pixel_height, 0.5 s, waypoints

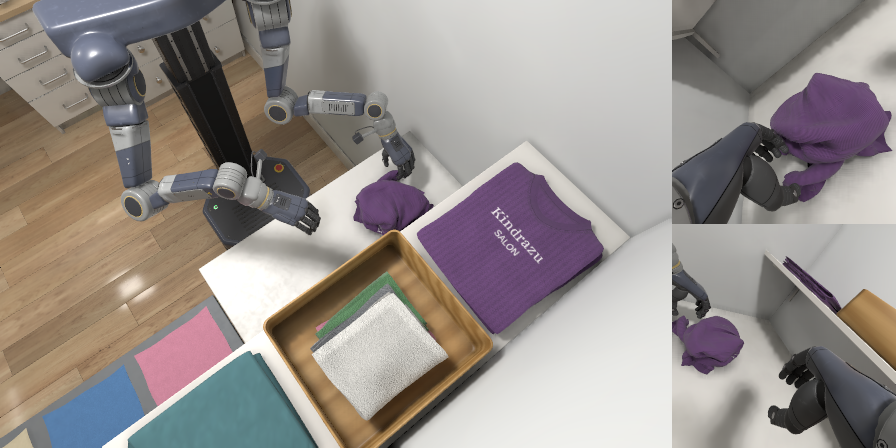R -89 1023 424, 25 96 -7, 94 -26 -23, 40, tips 15 19 124, 21 75 126, 4 74 125, -12 75 122, -27 77 109. L 187 1198 674, 3 100 -4, -66 5 75, 48, tips 15 -17 124, 21 -79 126, 4 -79 125, -12 -79 122, -28 -81 109. Base. Camera 1286, 0 93 37, 100 0 0

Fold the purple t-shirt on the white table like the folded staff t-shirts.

R304218262500500500499t500500500i500500500m500500500r500500499l500500500 L392176028504504504497t500499500i500502500m500503500r500502500l500502500 B500500500
